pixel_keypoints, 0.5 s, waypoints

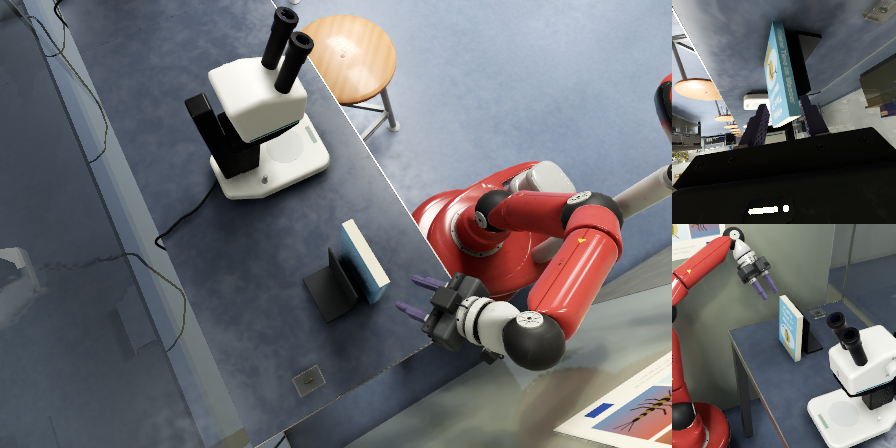R 131 122 756, -59 -15 79, -56 78 -27, 44. Camera 952, 0 -33 -95

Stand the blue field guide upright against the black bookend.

R634635500585581499566627499
